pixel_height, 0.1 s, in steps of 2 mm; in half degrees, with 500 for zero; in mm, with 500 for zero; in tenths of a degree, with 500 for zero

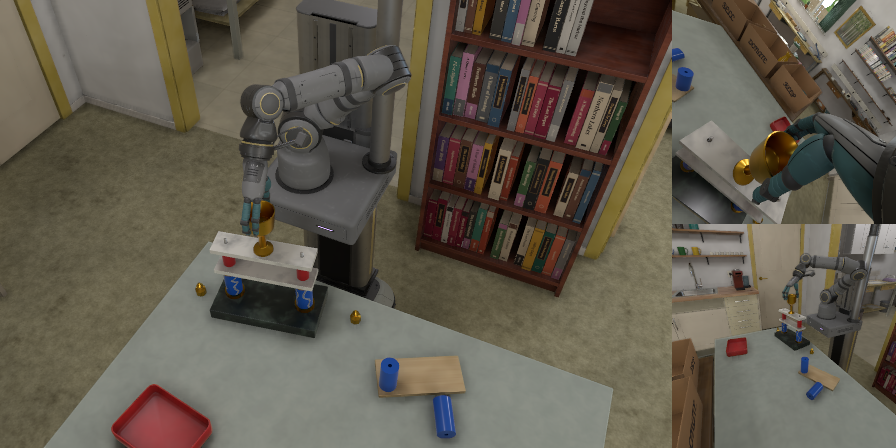R -147 858 833, 0 100 0, -23 0 -97, 74, tips 12 -4 105, 18 81 105, 3 83 105. Base. Camera 1954, 0 73 69, 100 0 0

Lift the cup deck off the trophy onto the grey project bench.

R259214548500500500493t500503500i500494500m500495500
